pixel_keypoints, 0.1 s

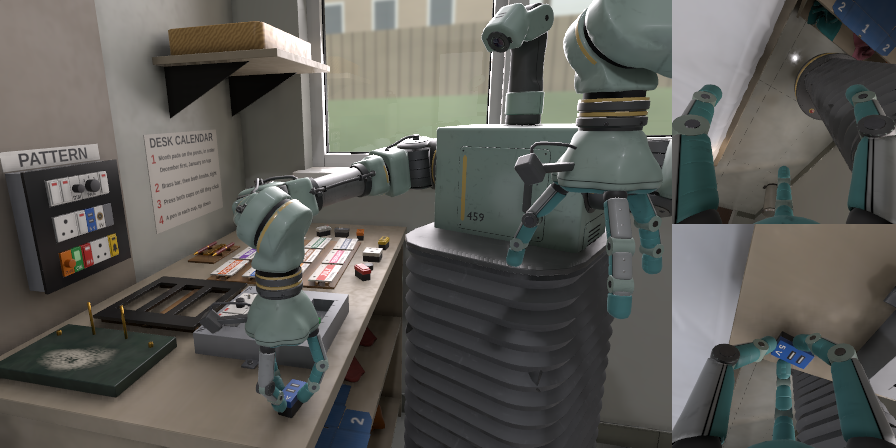R -67 230 593, 3 97 24, 39 -24 89, 24, tips 0 -19 147, 19 10 148, -18 10 147. L 274 51 464, 3 97 25, -71 -15 69, 142, tips 0 82 147, 71 -41 147, -71 -41 147. Base. Camera 398, -3 -97 -24

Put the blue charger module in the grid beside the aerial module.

R445629500445759513455740488t500505497i490495495m510495495 L767401500678546500847598500 B500500500
